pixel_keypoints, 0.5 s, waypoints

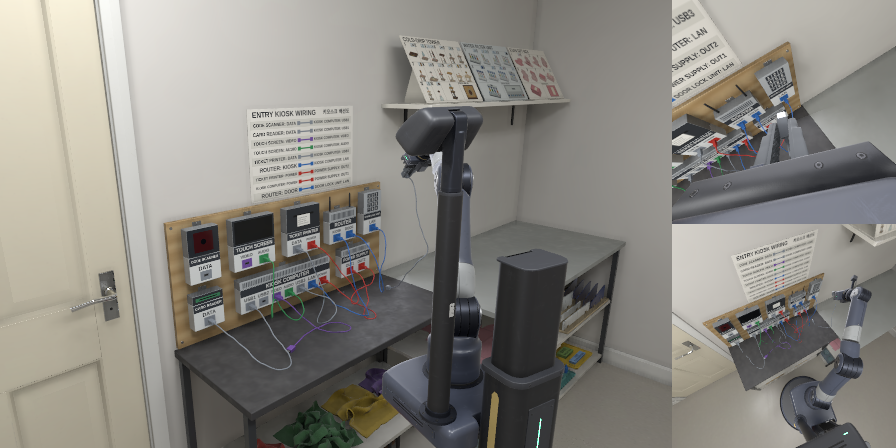R 265 -188 1813, -31 47 82, 90 -12 41, 15. Base. Camera 820, 0 -96 -27

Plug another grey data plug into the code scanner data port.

R593335442570344452574344449 B500500500
